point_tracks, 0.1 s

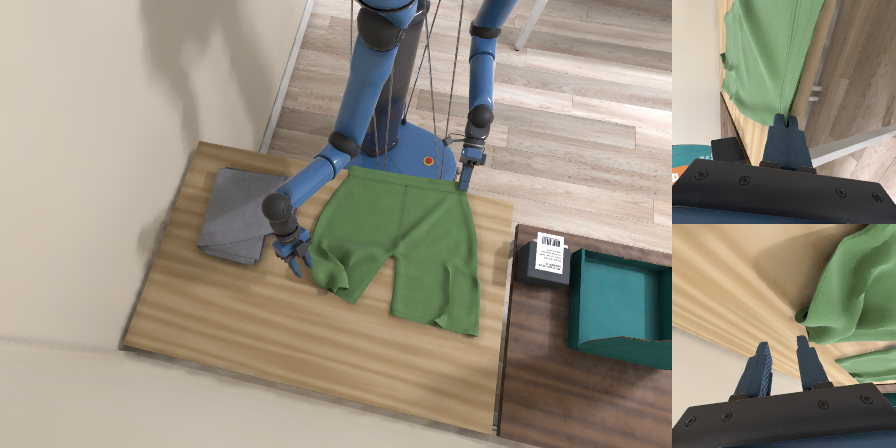R -94 125 1198, 25 75 62, 71 -57 41, 32. L 414 -123 1377, -19 96 20, 13 -18 97, 3. Base. Camera 1280, -2 -33 -94
0: (288.5, 236.2, 1.123)
1: (294.9, 272.6, 1.187)
2: (308.6, 261.4, 1.208)
10: (471.3, 148.6, 1.352)
11: (461.4, 185.0, 1.388)
12: (462.6, 185.6, 1.365)
base: (0.000, 0.000, 0.000)

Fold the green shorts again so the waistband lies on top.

0: (286.0, 236.0, 1.131)
1: (292.3, 272.5, 1.193)
2: (307.4, 262.5, 1.209)
10: (471.4, 148.6, 1.352)
11: (461.5, 185.0, 1.388)
12: (462.6, 185.6, 1.365)
base: (0.000, 0.000, -0.001)
